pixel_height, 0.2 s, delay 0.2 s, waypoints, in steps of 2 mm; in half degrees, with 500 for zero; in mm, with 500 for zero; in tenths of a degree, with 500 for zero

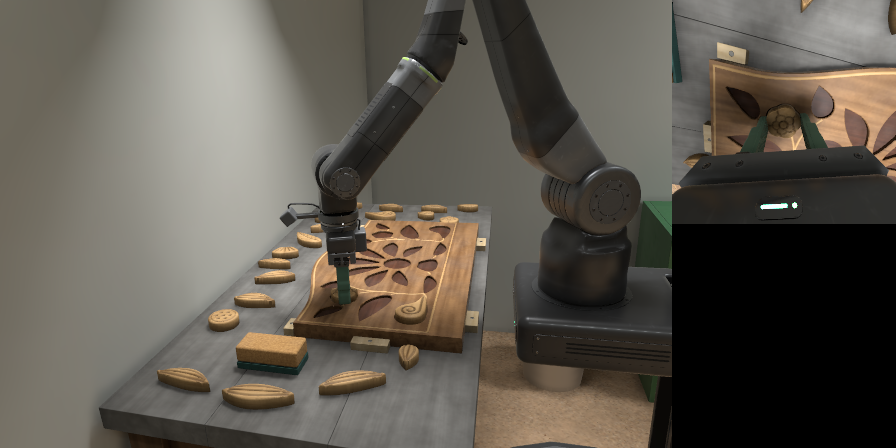R -14 418 869, 0 100 0, -3 0 100, 45. Base. Camera 1259, -2 32 95, 100 7 0

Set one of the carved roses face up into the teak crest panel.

R343290420500500500507 B500500500
